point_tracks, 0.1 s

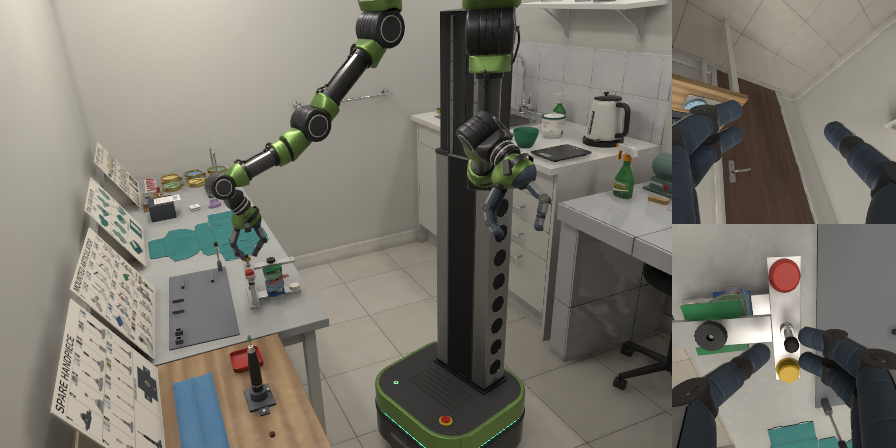R -273 90 1702, -1 93 38, -96 10 -27, 22, tips 0 -20 145, 12 20 146, -12 19 147. L 369 5 1111, -1 97 -24, 79 -14 -60, 67, tips 0 42 145, 12 -42 147, -12 -41 147. Base. Camera 1705, -8 -91 -40
0: (245.3, 215.9, 1.657)
1: (254.2, 251.0, 1.708)
2: (240.5, 252.5, 1.696)
3: (0.000, -0.020, 0.145)
4: (0.012, 0.020, 0.146)
5: (-0.012, 0.019, 0.147)
10: (512.5, 169.7, 1.140)
11: (538.0, 222.4, 1.085)
12: (495.9, 228.4, 1.137)
13: (0.000, 0.042, 0.145)
14: (0.012, -0.042, 0.147)
15: (-0.012, -0.041, 0.147)
base: (0.000, 0.000, 0.000)

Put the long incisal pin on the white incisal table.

0: (248.5, 212.9, 1.660)
1: (252.9, 249.2, 1.705)
2: (241.2, 249.5, 1.694)
3: (0.000, -0.016, 0.144)
4: (0.012, 0.017, 0.145)
5: (-0.012, 0.015, 0.146)
10: (512.4, 169.8, 1.140)
11: (538.0, 222.5, 1.084)
12: (495.8, 228.5, 1.137)
15: (-0.012, -0.042, 0.147)
